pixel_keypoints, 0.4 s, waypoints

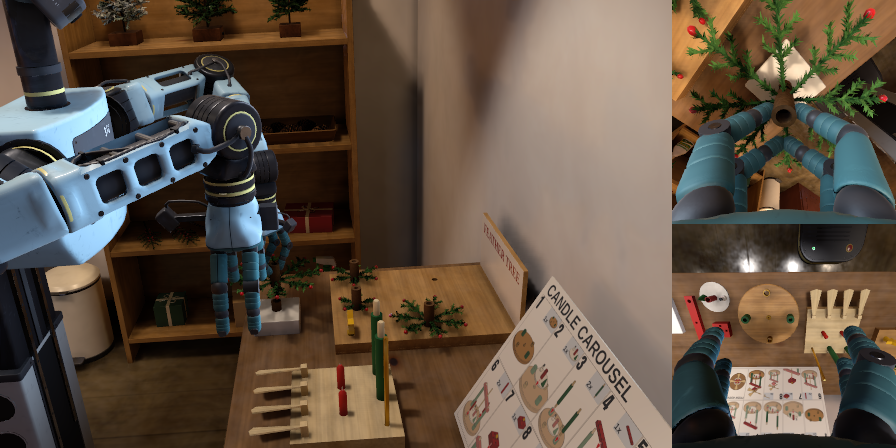R -118 92 802, 5 92 39, -5 -39 92, 112, tips 19 -66 131, 19 66 131, -19 66 131, -19 -66 131. L -146 88 1362, 5 92 39, -67 32 -67, 15, tips 19 16 130, 19 -16 130, -19 -6 126, -19 6 127. Base. Camera 752, -5 -92 -39

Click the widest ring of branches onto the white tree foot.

R397476500403647500412570500 L426490503428568507435563500t500486494i500524489m500511494r500488493
